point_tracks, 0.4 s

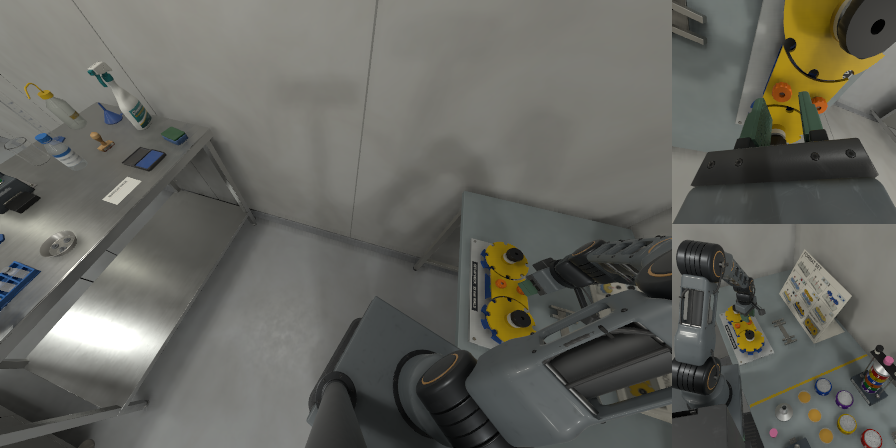R 556 176 632, 0 52 86, -96 24 -15, 36. Base. Camera 1600, 0 -52 -86
0: (570.3, 271.2, 0.530)
1: (540.0, 282.5, 0.637)
2: (523.7, 288.1, 0.628)
base: (0.000, 0.000, 0.000)

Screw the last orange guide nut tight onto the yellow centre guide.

0: (590.5, 273.2, 0.454)
1: (555.8, 284.5, 0.563)
2: (530.1, 293.5, 0.551)
